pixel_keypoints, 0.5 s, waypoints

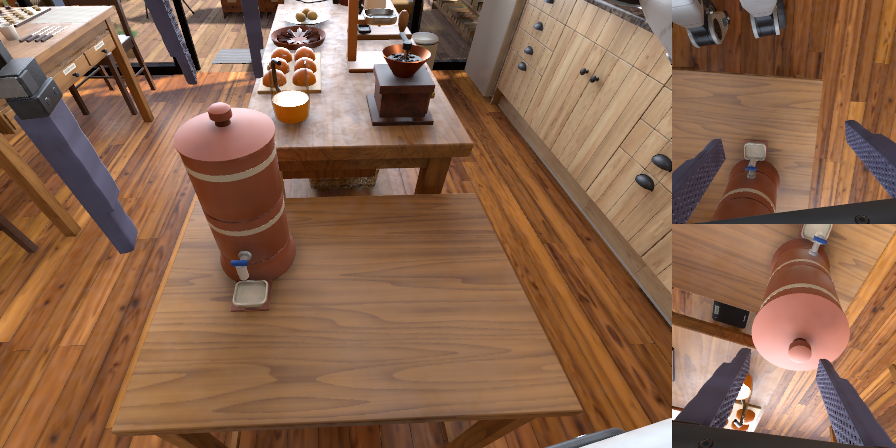R -139 -195 406, -10 32 94, -97 17 -16, 70. L -239 20 251, 0 68 73, -97 19 -18, 128. Base. Head -15 47. Camera 589, 0 -68 -73

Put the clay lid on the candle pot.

R365130487430268490355278490 L090315502 B500500500 E500500
